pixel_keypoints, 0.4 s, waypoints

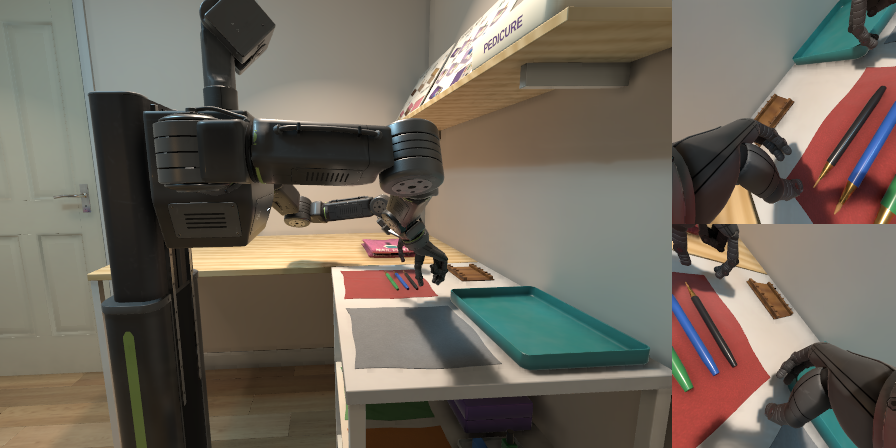R 240 147 835, 0 99 14, 93 -5 35, 33, tips 13 17 104, 20 62 105, 6 62 105, -8 33 55, -18 33 50. L 244 116 1062, 2 99 15, -97 -2 24, 32, tips 13 -17 105, 20 -62 105, 5 -62 105, -8 -34 55, -18 -33 50. Base. Camera 328, -2 -99 -15

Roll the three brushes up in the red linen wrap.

R592515526581584523599578530t500499500i500500500m500501500r500500500l500501498 L573497499567550498580551500t500500500i500501500m500500500r500500500l500500499 B500500500
